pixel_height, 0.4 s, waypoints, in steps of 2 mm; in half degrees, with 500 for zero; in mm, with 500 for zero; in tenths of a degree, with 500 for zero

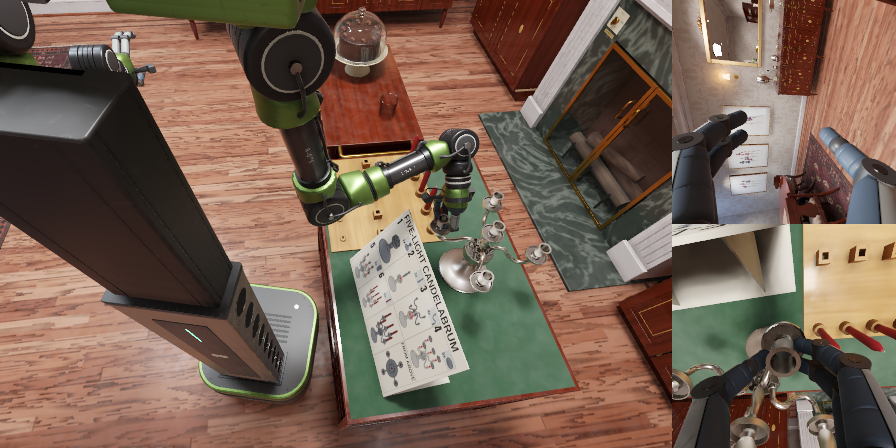R 320 800 517, 4 100 0, -15 1 99, 21, tips 0 -22 145, 12 18 146, -12 15 146. L -558 585 926, -12 18 98, 2 98 -18, 80, tips 0 49 146, 12 -48 147, -12 -48 147. Base. Camera 1817, 2 85 53, 100 -2 0

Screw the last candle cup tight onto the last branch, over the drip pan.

R443219509497423501502t500500499i500501500m500501500 L134054616500500500501t500500500i500500500m500500500 B500500500
